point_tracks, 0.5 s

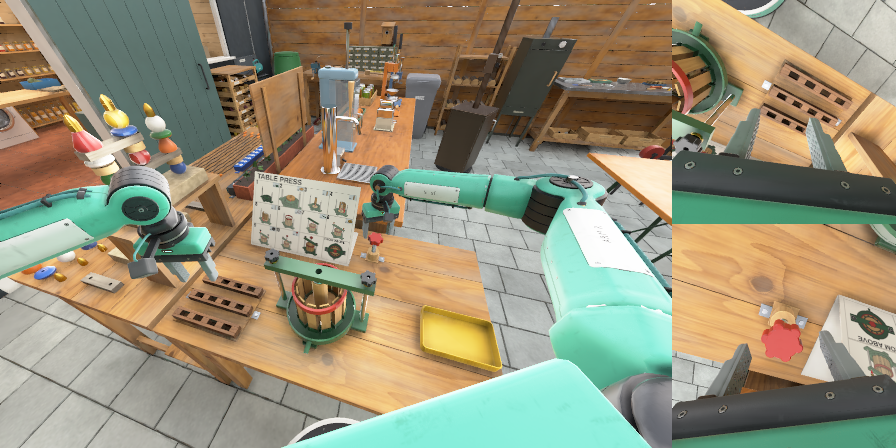R 143 30 783, 1 75 66, -98 14 -15, 76. L -296 110 482, 0 74 68, -100 3 -3, 51. Base. Camera 699, 0 -74 -67
0: (380.4, 203.9, 0.704)
1: (388.9, 229.5, 0.791)
2: (362.9, 233.7, 0.776)
10: (169.4, 234.8, 0.401)
11: (180.4, 274.5, 0.481)
12: (214.1, 273.4, 0.483)
base: (0.000, 0.000, 0.000)

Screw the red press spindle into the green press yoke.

0: (379.9, 204.5, 0.720)
1: (388.1, 229.3, 0.807)
2: (362.8, 233.5, 0.792)
10: (169.2, 235.0, 0.400)
11: (180.3, 274.7, 0.480)
12: (214.0, 273.5, 0.483)
